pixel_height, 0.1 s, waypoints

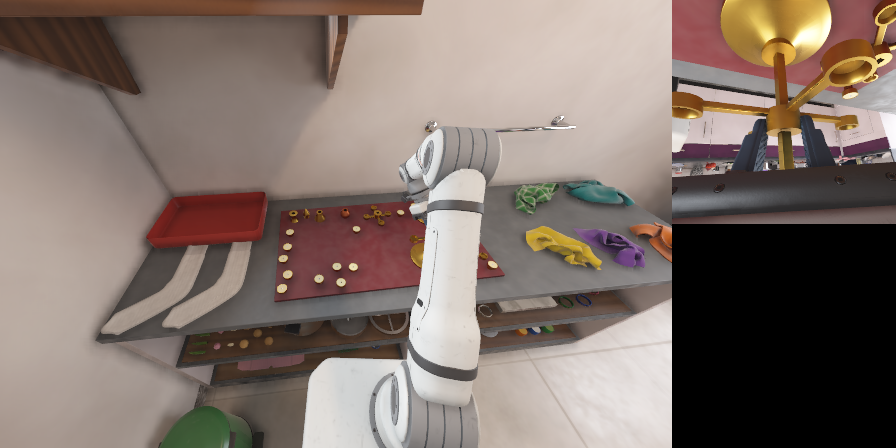R 343 547 513, 43 70 -57, 80 -1 59, 33. Base. Camera 691, 0 70 71, 100 0 0

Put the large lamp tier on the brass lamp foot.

R431245076500501501468 B501500500
